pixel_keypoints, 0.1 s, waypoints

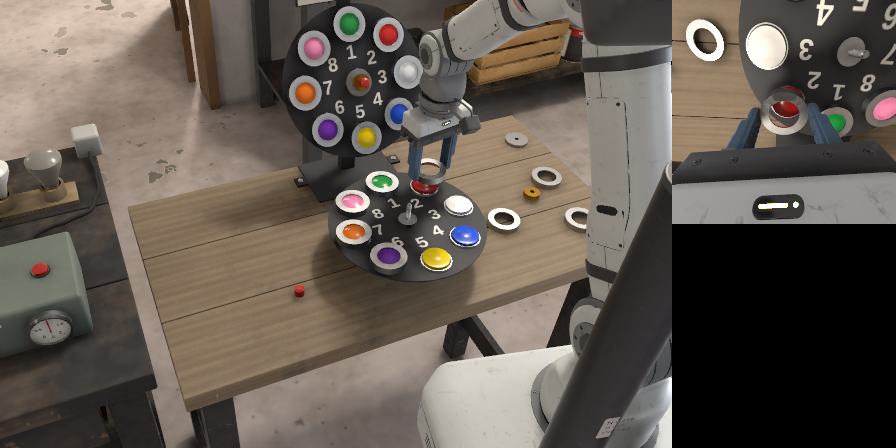R 165 -101 1181, -2 73 69, -86 34 -38, 58. Camera 847, 2 -73 -68

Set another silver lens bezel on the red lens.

R598333502606409501572428503
